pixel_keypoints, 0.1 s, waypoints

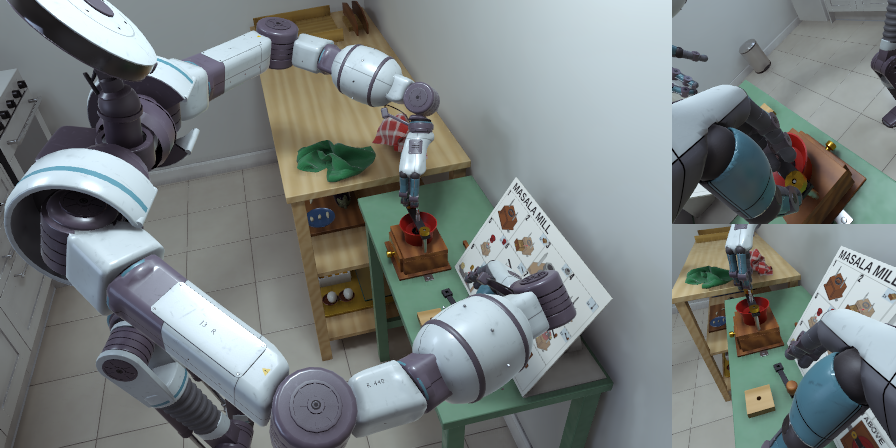R 276 166 1205, -44 55 71, 36 -62 70, 119, tips 21 -14 152, 30 130 154, 6 130 154. L 203 -78 1548, 10 76 64, 18 -65 74, 28, tips 22 -34 153, 34 -83 155, 9 -82 155. Base. Camera 1111, -11 -77 -63

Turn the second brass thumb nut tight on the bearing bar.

R667577501t500500500i500500500m500500500 L572401502568449502579463499t500501501i500500500m500501500 B499500500
